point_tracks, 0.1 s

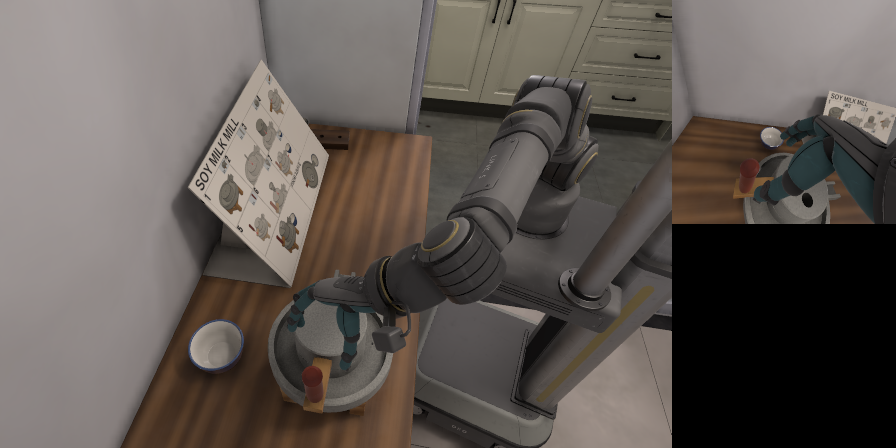R -19 143 534, -25 84 48, -75 -48 45, 68, tips 13 -1 105, 20 80 105, 5 79 106. Base. Camera 761, -1 -66 -75
0: (345.6, 262.1, 0.476)
1: (347.1, 362.5, 0.514)
2: (294.0, 319.0, 0.554)
3: (0.013, -0.001, 0.105)
4: (0.020, 0.080, 0.105)
5: (0.005, 0.079, 0.106)
base: (0.000, 0.000, 0.000)

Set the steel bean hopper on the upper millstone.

0: (364.8, 206.0, 0.512)
1: (363.7, 303.8, 0.550)
2: (313.7, 265.7, 0.590)
5: (0.005, 0.080, 0.106)
